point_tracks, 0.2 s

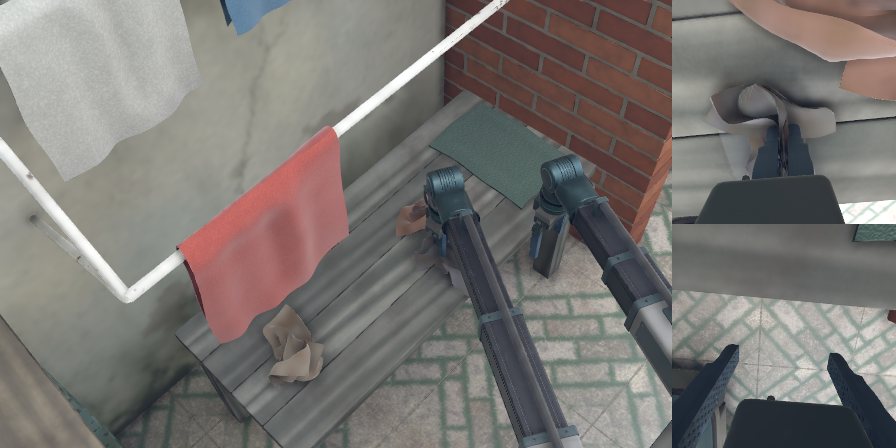R 474 36 1641, 10 57 81, 71 -61 34, 80. L 246 57 1657, 11 58 81, 72 -61 34, 5. Camera 1903, -11 -58 -81
0: (552.7, 207.5, 1.544)
1: (531.5, 252.9, 1.624)
2: (558.9, 225.4, 1.658)
10: (443.7, 217.1, 1.560)
11: (446.9, 244.8, 1.661)
12: (439.5, 251.6, 1.652)

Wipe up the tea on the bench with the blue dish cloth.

0: (552.6, 207.6, 1.544)
1: (531.5, 253.0, 1.624)
2: (558.9, 225.5, 1.658)
10: (432.7, 224.1, 1.552)
11: (435.6, 252.0, 1.653)
12: (429.6, 257.5, 1.646)
